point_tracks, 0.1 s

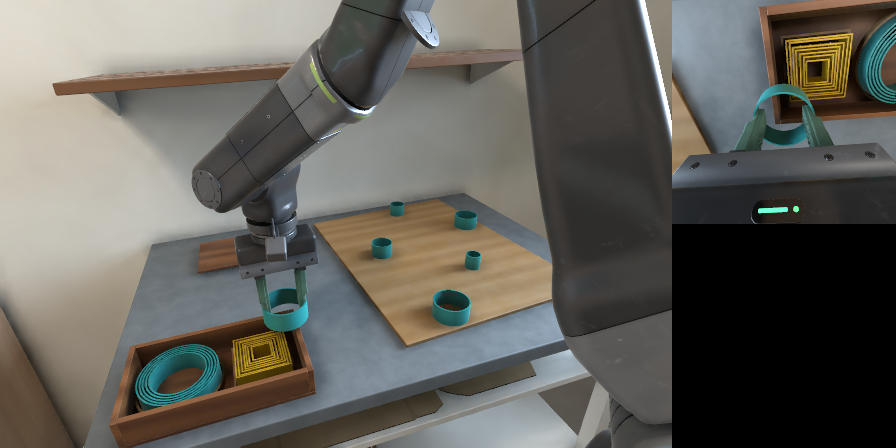R -80 125 587, 6 90 43, -95 18 -24, 44. Base. Camera 437, -5 -90 -42
0: (273.5, 234.6, 0.536)
1: (303.6, 298.6, 0.595)
2: (263.0, 308.0, 0.580)
base: (0.000, 0.000, 0.000)

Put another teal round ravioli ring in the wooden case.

0: (237.4, 245.9, 0.512)
1: (272.8, 311.6, 0.571)
2: (227.8, 321.9, 0.555)
